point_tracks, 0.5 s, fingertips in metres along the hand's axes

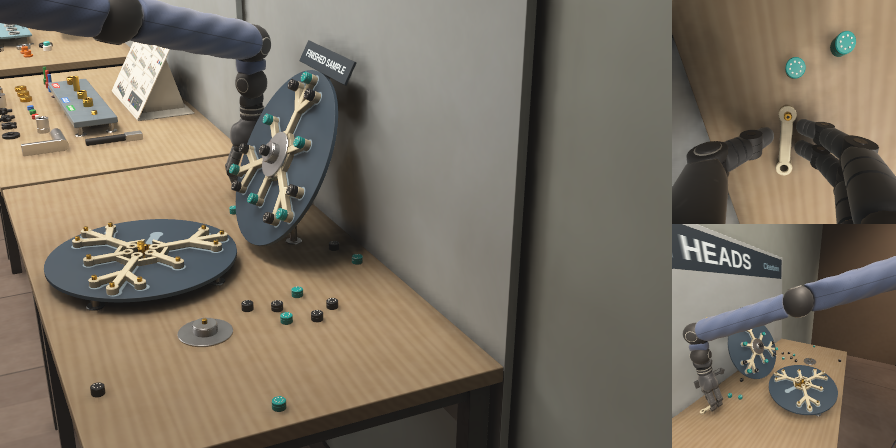R -204 -95 2305, -1 92 38, -98 6 -17, 28, tips 0 -25 176, 15 25 178, -15 25 178. Base. Camera 822, -2 -92 -39
0: (252.0, 138.9, 2.259)
1: (262.8, 184.3, 2.309)
2: (243.8, 185.4, 2.301)
3 thumb: (0.000, -0.025, 0.176)
4 index: (0.015, 0.025, 0.178)
5 middle: (-0.015, 0.025, 0.178)
base: (0.000, 0.000, 0.000)

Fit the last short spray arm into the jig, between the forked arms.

0: (251.7, 140.5, 2.260)
1: (260.5, 186.0, 2.309)
2: (245.3, 186.9, 2.303)
3 thumb: (0.000, -0.020, 0.176)
4 index: (0.015, 0.020, 0.178)
5 middle: (-0.015, 0.019, 0.178)
